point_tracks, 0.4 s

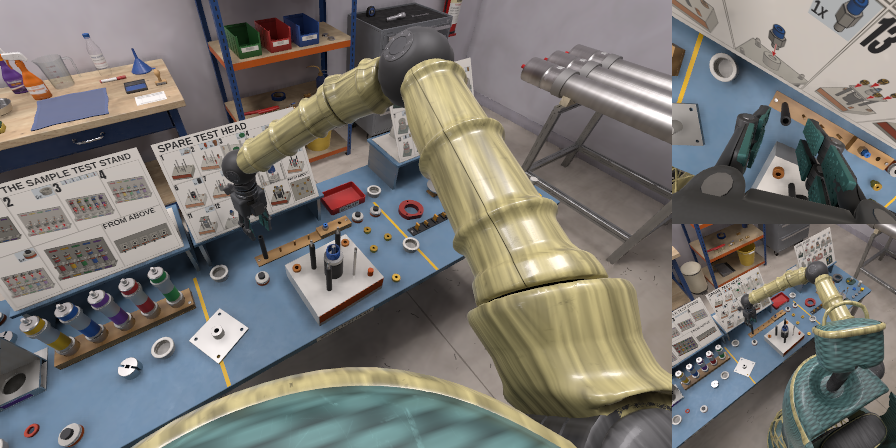R -242 11 958, 0 67 75, 73 -51 46, 46. Head -16 48. Camera 886, 0 -67 -74
0: (248.0, 198.0, 0.868)
1: (246.9, 232.1, 0.943)
2: (265.0, 221.0, 0.973)
head: (-0.284, 0.837)

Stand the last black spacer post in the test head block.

0: (248.4, 199.6, 0.873)
1: (247.3, 233.2, 0.948)
2: (265.3, 222.1, 0.978)
